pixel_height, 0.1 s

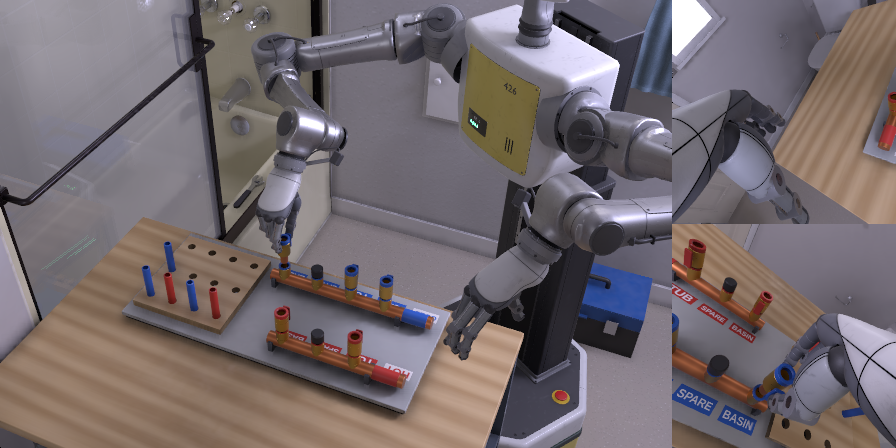R -108 1088 1239, -1 100 1, -44 0 -90, 18, tips 15 27 134, 16 73 135, 7 49 67, -11 46 60. L 228 927 855, 0 100 0, 86 0 52, 104, tips 9 10 133, 25 -112 135, 6 -113 135, -11 -113 131. Base. Camera 1230, 0 64 76, 100 0 0

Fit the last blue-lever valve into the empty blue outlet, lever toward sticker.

R283240140498501499485t504540484i507460481m500500501r500500500 L484325304 B500500500
